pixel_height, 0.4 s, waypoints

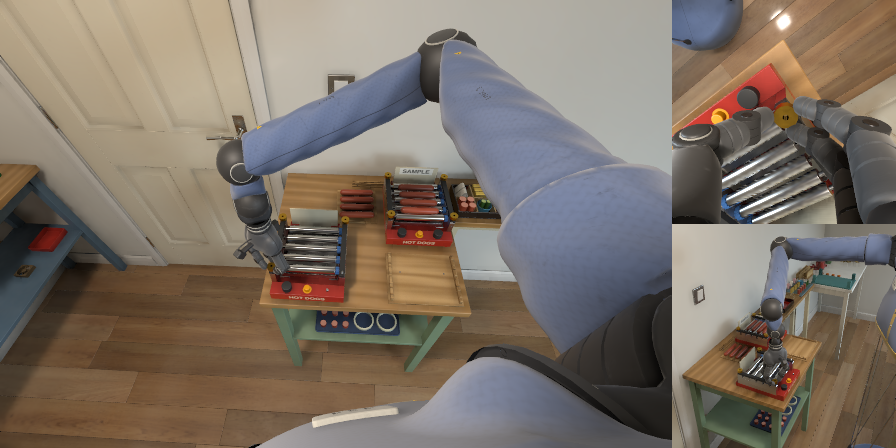R -183 751 458, 0 100 0, -75 0 66, 16, tips 0 -22 177, 15 19 178, -15 14 178. Base. Head -19 51. Camera 871, 0 78 63, 100 0 0

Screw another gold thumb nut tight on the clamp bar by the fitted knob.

R271263120500409499503t500500499i500501499m500503499 B500500500
